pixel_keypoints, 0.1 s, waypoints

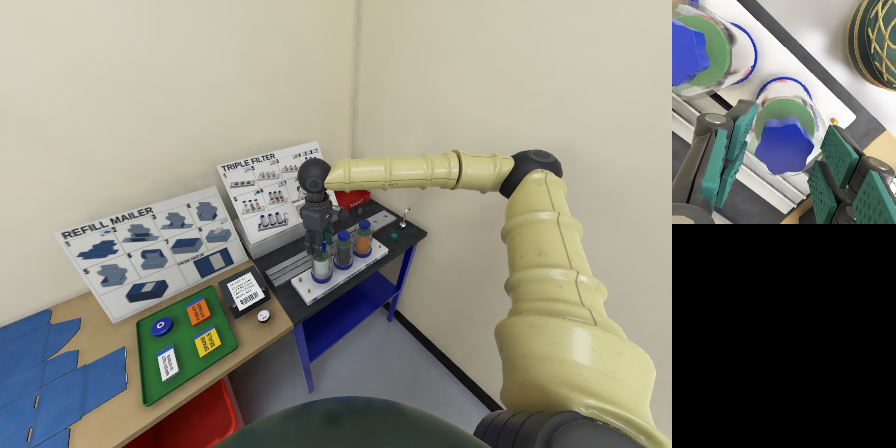R -50 64 690, 0 78 63, -45 56 -70, 52. Base. Head -16 39. Camera 1465, 0 -78 -63

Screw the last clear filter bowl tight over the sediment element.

R481482500487522487479536514 B500500500 E502500
